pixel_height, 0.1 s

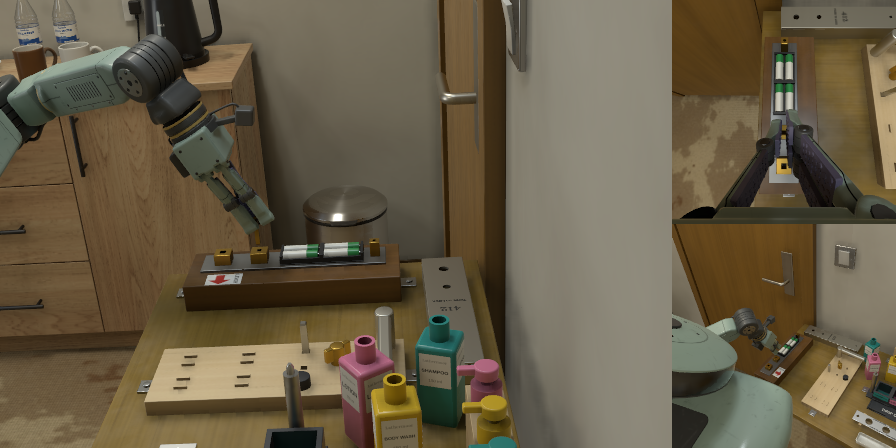R -150 495 1143, 48 88 -2, -4 0 -100, 5. Base. Camera 610, -3 41 91, 100 8 0

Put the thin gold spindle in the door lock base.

R255217111500500500495
